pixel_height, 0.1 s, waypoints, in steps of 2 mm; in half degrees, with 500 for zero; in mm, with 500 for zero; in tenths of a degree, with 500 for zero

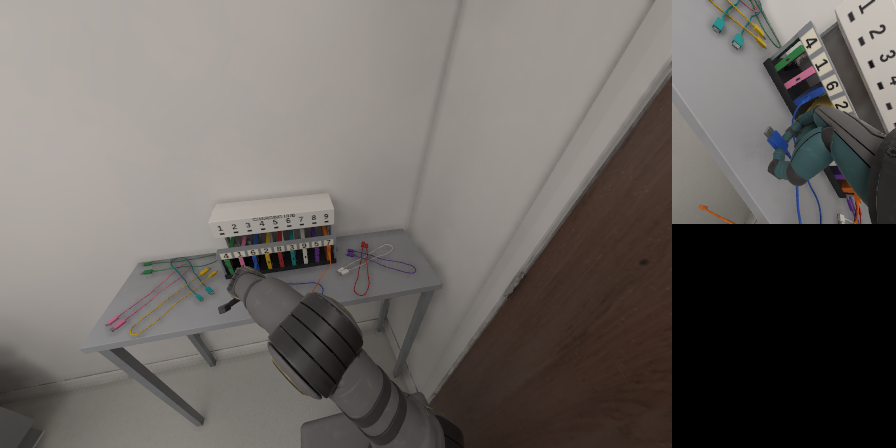R -232 601 438, 14 99 5, -37 0 93, 5, tips 14 27 90, 15 51 92, 6 38 53. Base. Camera 1504, 0 59 81, 100 0 0

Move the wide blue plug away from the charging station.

R253304436500499501495t501506497i501494497m500500500 B500500500
